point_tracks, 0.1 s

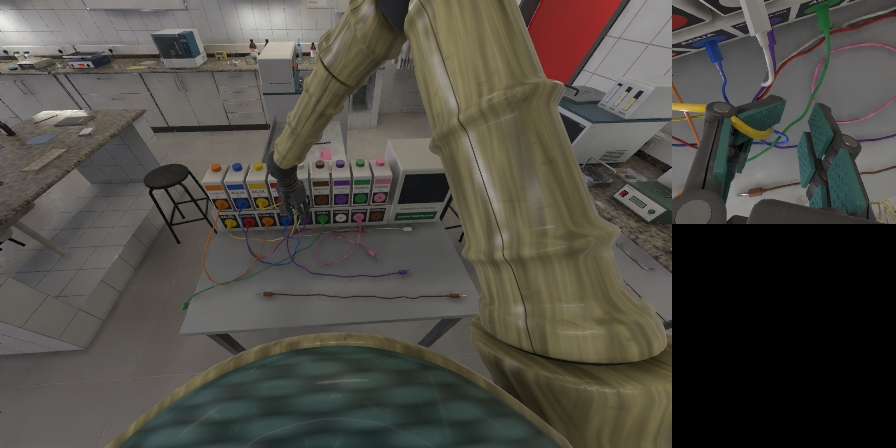R -135 -37 820, 7 56 82, 88 36 -32, 41. Camera 777, 0 -67 -74
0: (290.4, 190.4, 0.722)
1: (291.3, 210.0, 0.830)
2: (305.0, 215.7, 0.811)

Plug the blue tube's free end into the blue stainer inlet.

0: (293.5, 189.3, 0.717)
1: (293.9, 208.5, 0.826)
2: (306.6, 214.6, 0.808)
